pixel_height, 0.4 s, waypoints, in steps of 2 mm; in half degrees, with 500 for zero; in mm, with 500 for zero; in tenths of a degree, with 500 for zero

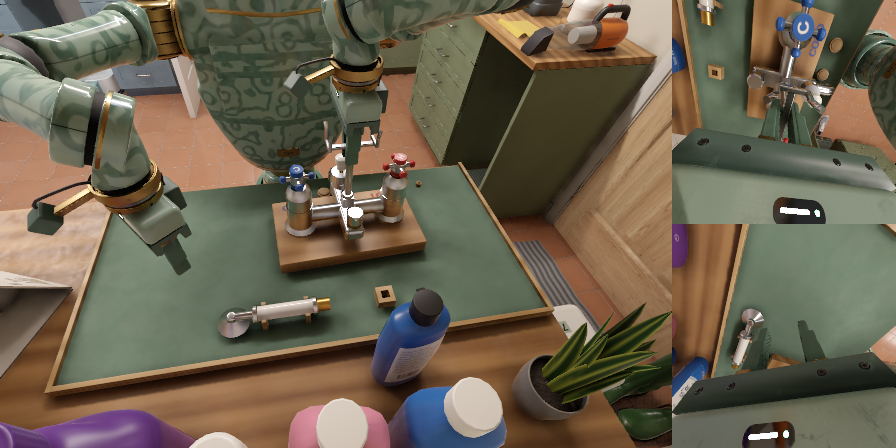R -222 403 279, 1 100 0, -75 1 66, 39. L 33 347 447, 0 100 0, -21 0 98, 12. Base. Camera 1440, 2 76 65, 100 -3 0

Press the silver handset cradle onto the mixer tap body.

R170254519 L350150549500500500515 B500500500
